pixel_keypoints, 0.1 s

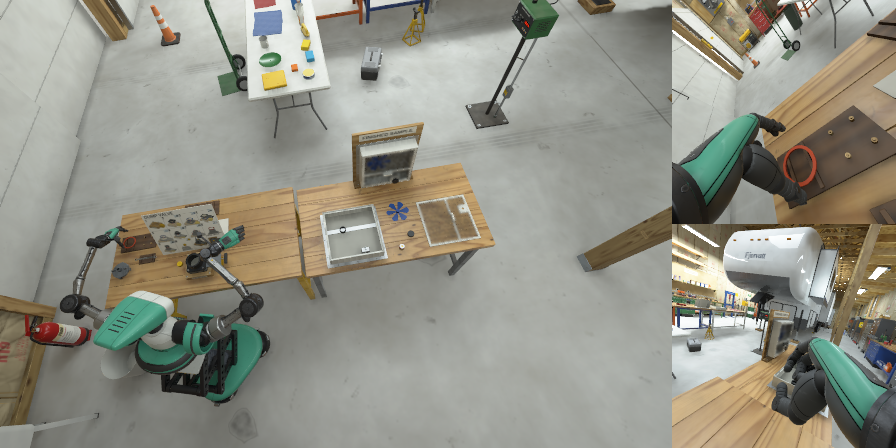R -507 32 1604, 28 -27 92, 76 -53 -39, 8, tips 18 31 106, 18 64 108, 6 44 74, -9 41 66, -21 39 60. L -1337 92 1906, 3 41 91, 16 90 -41, 96, tips 15 9 124, 24 -102 126, 6 -102 125, -10 -40 66, -22 -39 59. Base. Camera 1757, -7 -45 -89

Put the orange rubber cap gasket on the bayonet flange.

R390518500t499500500i499499500m500499500r500500500l500500500 L277510519288534515292510518t500499500i500500500m500500500r500500499l501500500 B500500500
